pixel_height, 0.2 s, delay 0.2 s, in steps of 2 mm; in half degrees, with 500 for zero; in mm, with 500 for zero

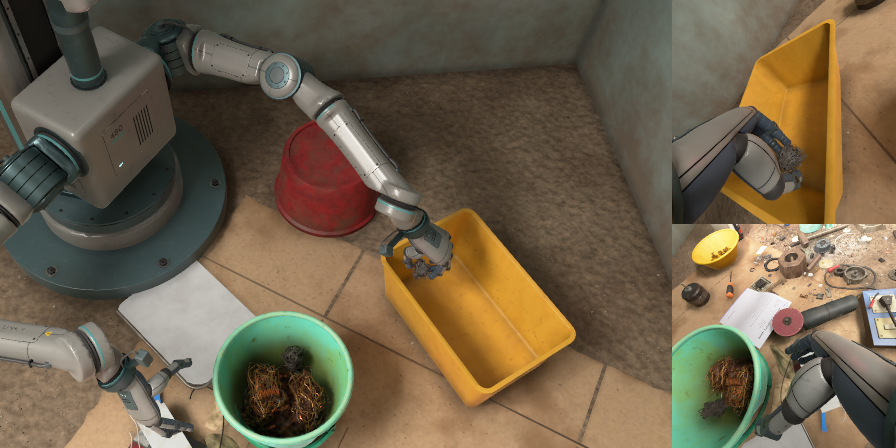R -204 1274 452, 63 64 44, 4 54 -84, 93, tips 15 -10 122, 21 103 119, 4 105 123, -13 105 119, -28 101 98. L 251 1350 765, -10 99 9, -94 -12 31, 34, tips 15 -18 122, 21 -69 123, 4 -66 123, -13 -61 119, -28 -63 108. Camera 1516, 4 84 54, 100 -5 0

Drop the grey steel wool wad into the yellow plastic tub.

R185395121500500500500 L417283048501502503485t500496500i500502500m501501499l500500500
